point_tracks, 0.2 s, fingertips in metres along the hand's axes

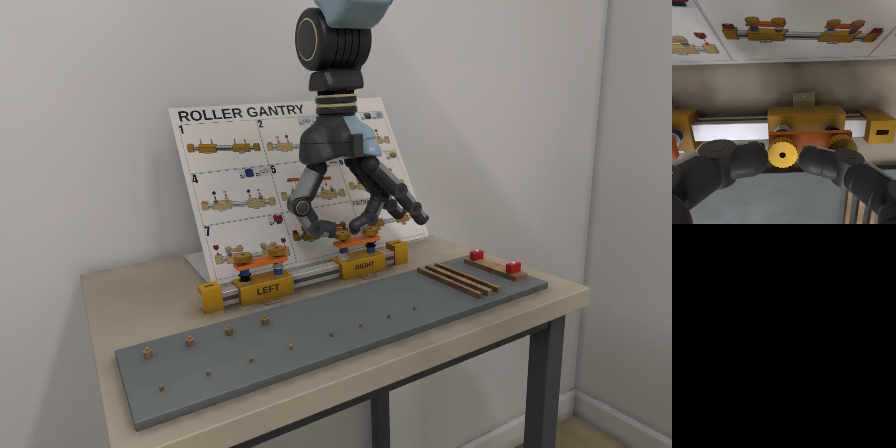R 11 12 743, 5 96 26, 90 -16 40, 23, tips 0 -24 158, 30 119 162, 0 22 160, -30 123 159. Camera 272, -5 -97 -26
0: (337.8, 152.6, 0.712)
1: (329.3, 233.4, 0.734)
2: (354.4, 228.8, 0.752)
3 thumb: (0.000, -0.024, 0.158)
4 index: (0.030, 0.119, 0.162)
5 middle: (0.000, 0.022, 0.160)
6 ring: (-0.030, 0.123, 0.159)

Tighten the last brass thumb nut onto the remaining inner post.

0: (337.7, 152.1, 0.712)
1: (332.4, 234.0, 0.727)
2: (350.5, 227.4, 0.758)
4 index: (0.030, 0.124, 0.158)
6 ring: (-0.030, 0.124, 0.158)
